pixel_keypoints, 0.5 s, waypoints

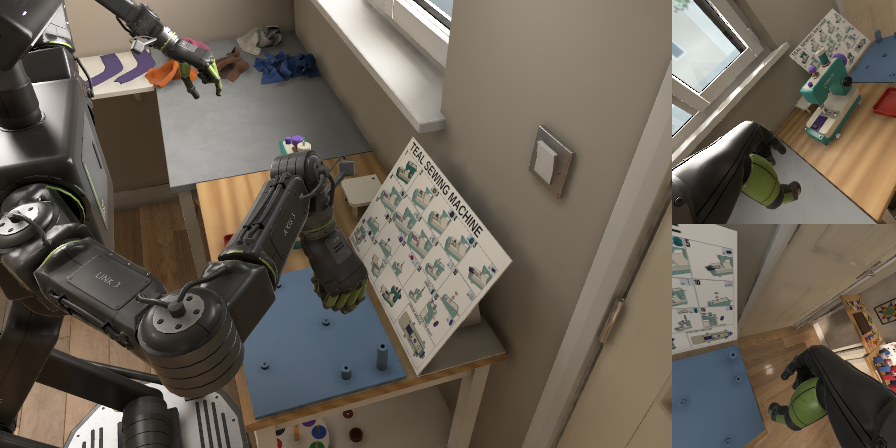R -5 117 907, -22 67 71, 77 57 -30, 23, tips 15 20 124, 15 73 125, 7 44 74, -10 40 66, -22 39 59. L -331 -337 1455, 18 77 62, -97 6 22, 29, tips 15 -16 124, 15 -77 125, 6 -43 74, -10 -40 66, -21 -39 60. Base. Camera 930, -1 -77 -64

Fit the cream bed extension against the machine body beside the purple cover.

R501576394489657396519672391t500499500i500500500m500500500r500500500l501500500 L355236500t500501500i500500500m500500500l500500500 B500500500
